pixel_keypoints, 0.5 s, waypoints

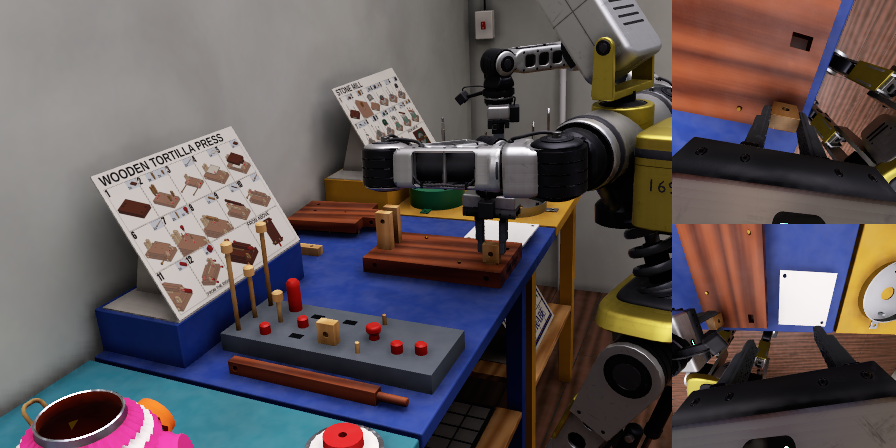R 376 -159 1619, 9 94 33, 23 -34 91, 79. L 333 49 1502, 8 94 32, 88 8 -47, 35. Base. Camera 643, -9 -94 -33

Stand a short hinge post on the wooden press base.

R660318500661404500661388500 L653456501669538499638534503 B500500500
